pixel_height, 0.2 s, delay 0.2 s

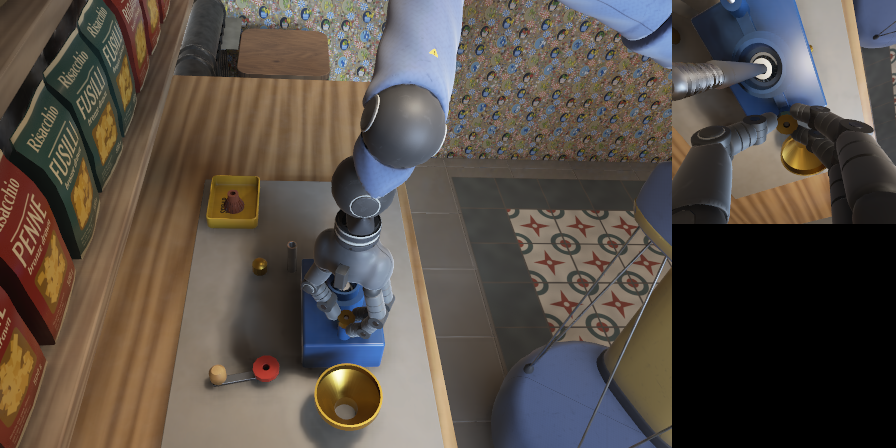R 63 709 492, 0 100 0, 92 0 -40, 14, tips 0 -19 175, 15 16 176, -15 19 177. Camera 843, 5 72 69, 100 -7 0

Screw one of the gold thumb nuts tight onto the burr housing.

R344312134500581500486t500512495i500492497m500489496
